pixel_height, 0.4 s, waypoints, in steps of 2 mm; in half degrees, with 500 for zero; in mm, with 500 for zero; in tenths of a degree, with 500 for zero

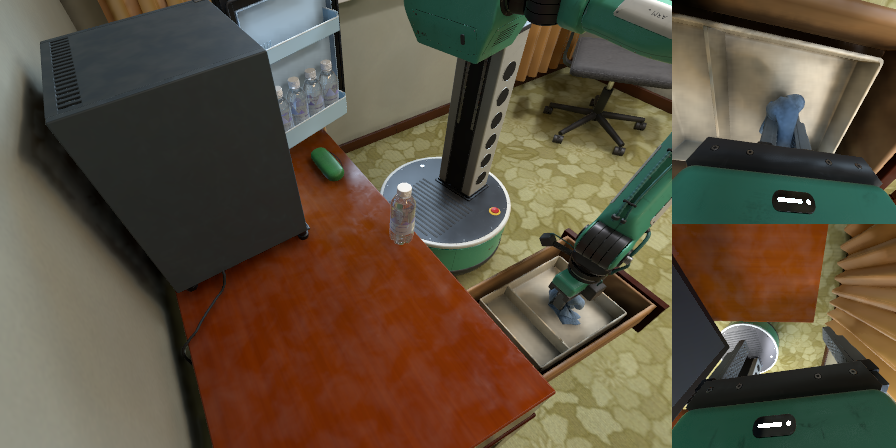R -258 509 1265, 0 100 0, -62 0 79, 110. L 454 809 439, 0 100 0, 89 0 45, 16. Base. Camera 1498, -7 75 66, 100 9 0

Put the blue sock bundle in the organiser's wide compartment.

R271042494500500500500 L562300344500500500553 B500500500
